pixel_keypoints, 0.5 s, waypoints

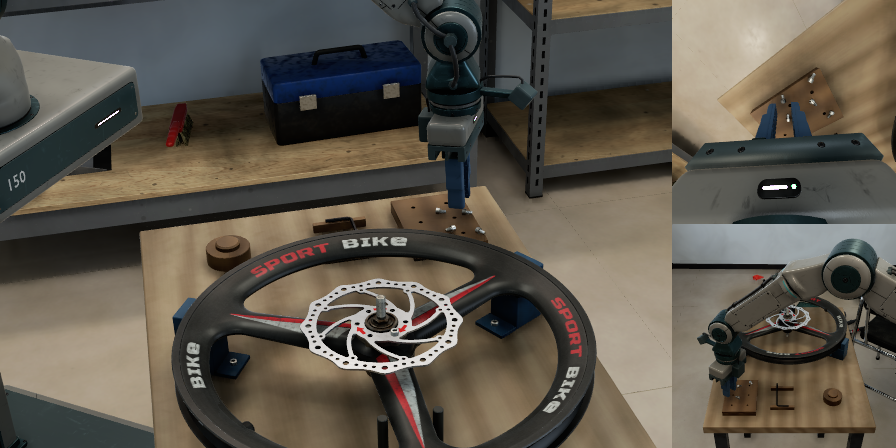R 159 -39 1443, 9 87 48, -31 48 -82, 20. Camera 745, -5 -86 -50

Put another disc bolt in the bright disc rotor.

R614346507624462505619482507
